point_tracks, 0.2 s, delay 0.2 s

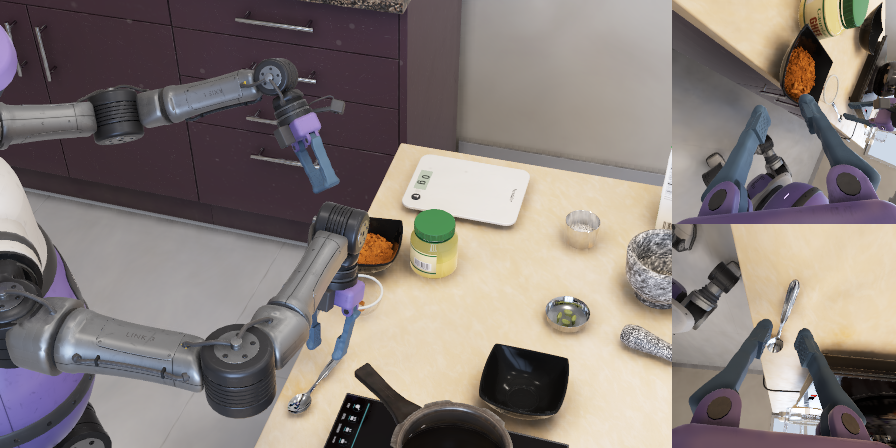R -14 191 1719, -11 89 45, 86 31 -40, 30. L -22 -78 1973, 42 91 3, 38 -14 -91, 38. Camera 1326, -4 -76 -65
0: (334.1, 278.0, 1.665)
1: (312.7, 337.5, 1.729)
2: (339.6, 348.7, 1.709)
10: (295.5, 120.5, 1.969)
11: (329.0, 177.4, 1.946)
12: (317.2, 183.0, 1.999)

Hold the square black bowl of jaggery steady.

0: (334.5, 280.7, 1.669)
1: (313.9, 340.3, 1.733)
2: (339.1, 350.8, 1.714)
10: (300.7, 129.4, 1.970)
11: (333.8, 186.6, 1.947)
12: (322.0, 191.9, 2.000)
